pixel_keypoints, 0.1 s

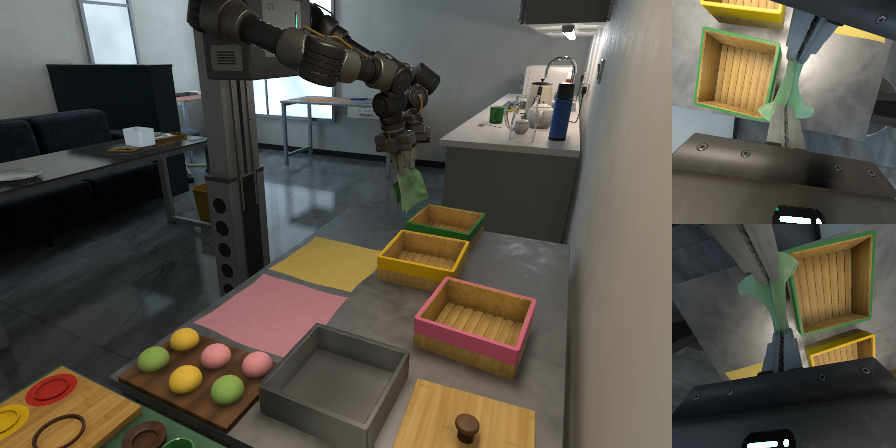R 194 -157 1296, 21 88 42, 85 5 -53, 3. L 235 -186 1360, -5 100 0, -85 -4 52, 2. Base. Camera 548, -1 -93 -38

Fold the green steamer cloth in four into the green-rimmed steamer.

R557364500558421502567421498 L574355500568412502577411498 B500500500
